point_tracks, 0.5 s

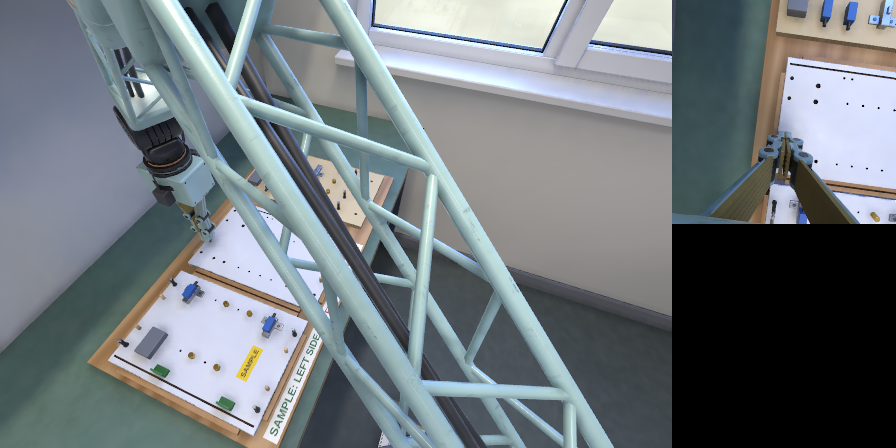R -345 23 858, 0 63 78, 93 30 -23, 0. Camera 750, 0 -63 -78
0: (189.5, 200.8, 0.764)
1: (202.1, 230.4, 0.860)
2: (208.3, 232.7, 0.855)

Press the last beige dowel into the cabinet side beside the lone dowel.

0: (212.8, 183.6, 0.756)
1: (219.4, 214.4, 0.854)
2: (232.9, 219.0, 0.844)
